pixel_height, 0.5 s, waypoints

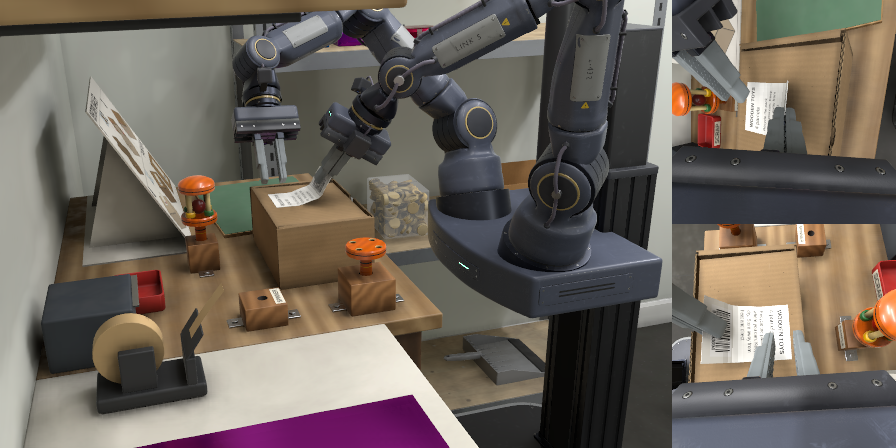R -115 338 1185, 14 79 -60, -96 -4 -28, 20. L -30 342 1182, -57 80 19, 81 53 24, 0. Base. Camera 479, -1 34 94, 100 3 0

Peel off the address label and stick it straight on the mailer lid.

R280191113499500500480 L323181127 B500500500
